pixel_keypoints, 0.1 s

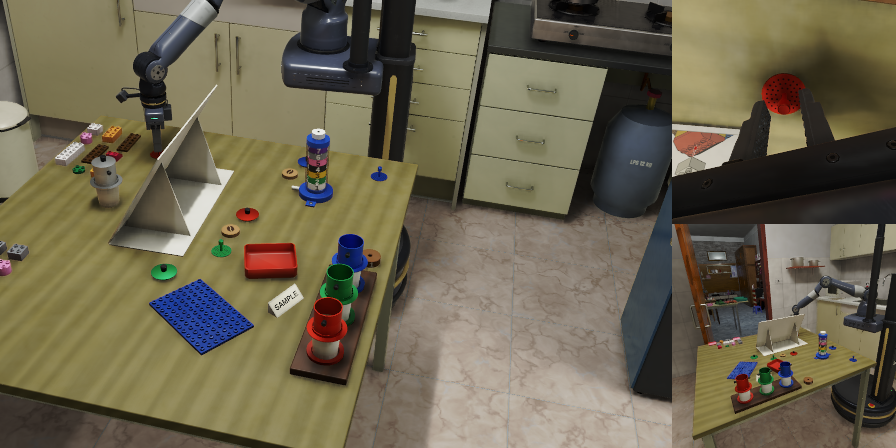R -492 -220 2038, -5 82 57, -21 -56 80, 31. Base. Camera 1813, 5 -82 -57

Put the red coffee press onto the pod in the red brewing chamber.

R318321500322383504322376496 B500500500
